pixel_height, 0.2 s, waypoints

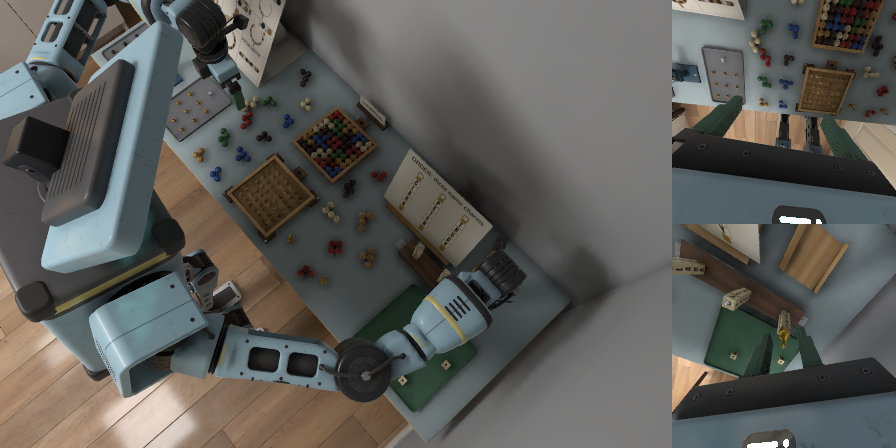R 272 1170 235, 0 100 0, 100 0 -10, 33. L -277 1018 685, 0 100 0, 58 0 -82, 110. Base. Camera 1310, -3 94 33, 100 3 0

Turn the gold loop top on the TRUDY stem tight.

R474296140499442500500 L225085292 B500500500
